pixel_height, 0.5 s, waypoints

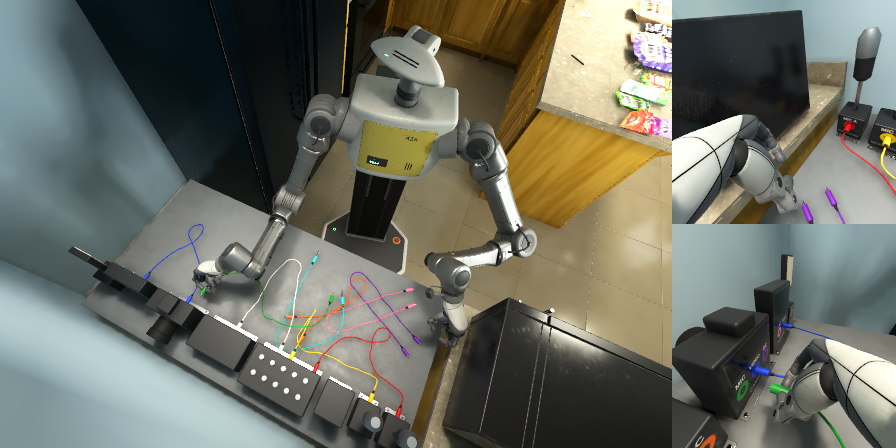R -423 1158 343, -18 87 -47, -90 5 43, 0, tips 18 43 122, 19 64 122, 7 48 68, -11 47 60. L 363 1065 180, -31 93 -21, -57 0 82, 10, tips 17 -32 122, 18 -70 123, 7 -47 80, -11 -43 71. Base. Camera 1229, 3 88 47, 100 -4 0

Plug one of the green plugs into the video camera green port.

R203297046499500501501t505536476i510462472m500499501r500500500 L435333164500500500499t500499500i500500500m500500500r500500499 B500500500
